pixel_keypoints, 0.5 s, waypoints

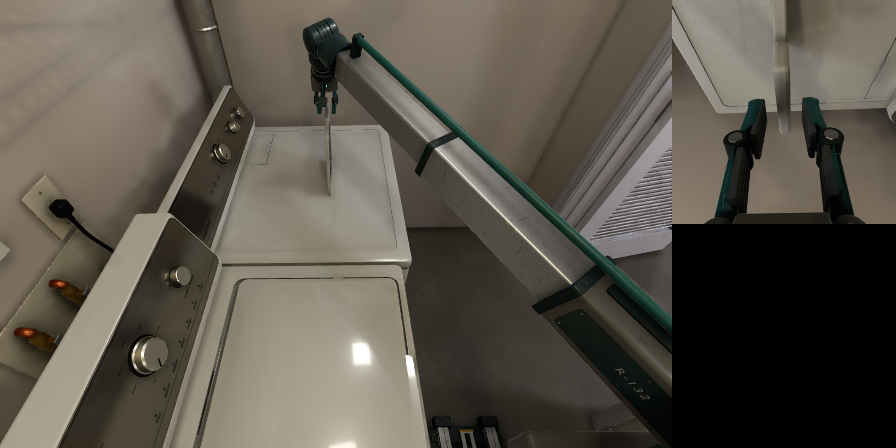R -28 -351 980, 2 39 92, -100 1 2, 31. Base. Camera 1669, -2 -68 -74

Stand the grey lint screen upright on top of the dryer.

R496265414518317423477318425 B500500500
